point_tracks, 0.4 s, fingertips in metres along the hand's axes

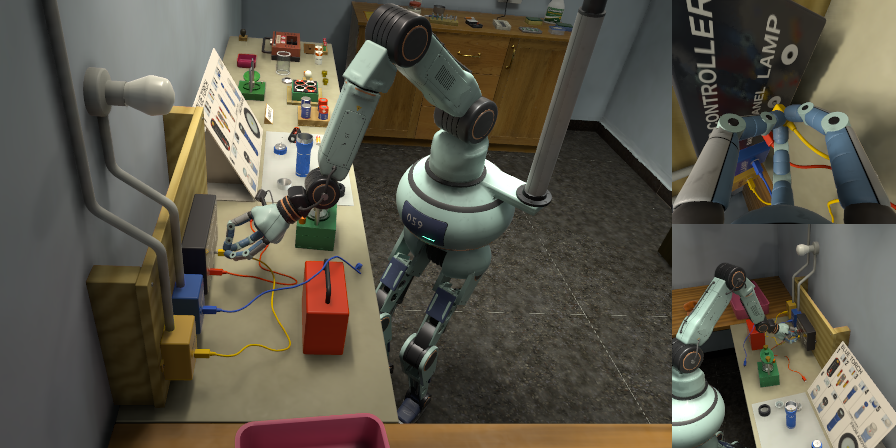R -238 57 1212, -83 54 15, 55 76 35, 4, tips 0 -6 142, 11 3 144, -12 2 145. Base. Camera 874, 10 -81 -59
0: (272.1, 219.8, 1.194)
1: (225.2, 244.7, 1.208)
2: (231.8, 252.6, 1.216)
3 thumb: (0.000, -0.006, 0.142)
4 index: (0.011, 0.003, 0.144)
5 middle: (-0.012, 0.002, 0.145)
base: (0.000, 0.000, 0.000)

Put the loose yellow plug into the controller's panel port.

0: (269.1, 220.4, 1.194)
1: (222.5, 245.7, 1.209)
2: (228.5, 252.8, 1.216)
3 thumb: (0.000, 0.002, 0.137)
4 index: (-0.011, -0.004, 0.130)
5 middle: (0.011, -0.006, 0.130)
